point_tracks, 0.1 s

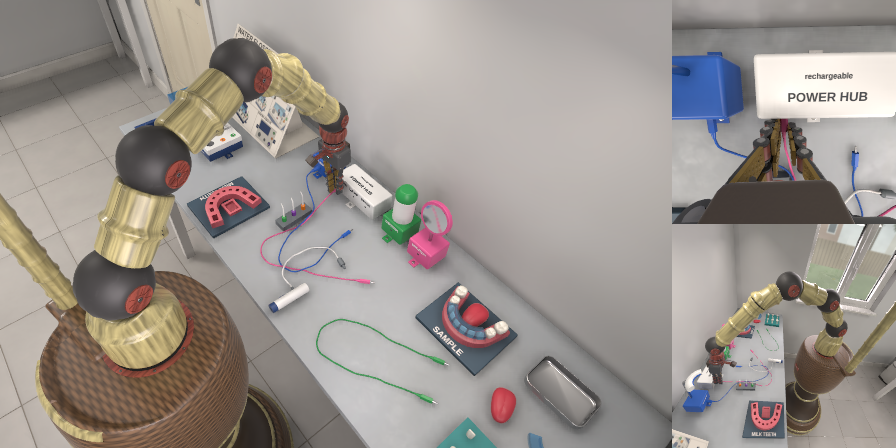R 1 -115 1423, 4 60 80, 65 59 -48, 11. Base. Camera 1066, 2 -64 -77
0: (333.9, 158.5, 1.327)
1: (332.2, 183.3, 1.430)
2: (338.6, 188.8, 1.415)
base: (0.000, 0.000, 0.000)

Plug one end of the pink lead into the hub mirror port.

0: (333.3, 158.8, 1.326)
1: (329.5, 182.0, 1.433)
2: (339.9, 191.0, 1.409)
